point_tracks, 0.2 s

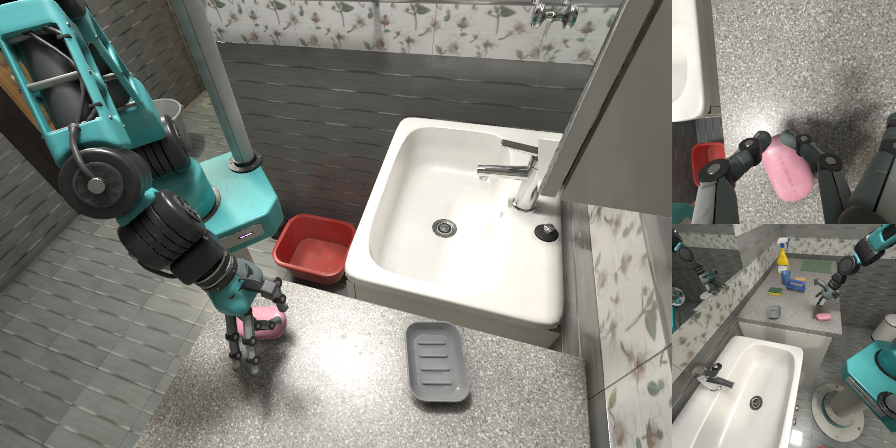R -95 146 584, 49 62 61, -35 79 -51, 7, tips 0 -19 122, 19 86 109, 0 3 123, -19 86 109. Camera 1518, -10 -64 -76
0: (222.8, 275.4, 0.511)
1: (278.2, 308.0, 0.591)
2: (270.7, 323.8, 0.577)
3: (0.000, -0.019, 0.122)
4: (0.019, 0.086, 0.109)
5: (0.000, 0.003, 0.123)
6: (-0.019, 0.086, 0.109)

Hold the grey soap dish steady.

0: (222.8, 275.4, 0.511)
1: (277.6, 309.4, 0.590)
2: (271.4, 322.4, 0.579)
3: (0.000, -0.014, 0.122)
5: (0.000, 0.002, 0.123)
6: (-0.019, 0.086, 0.108)
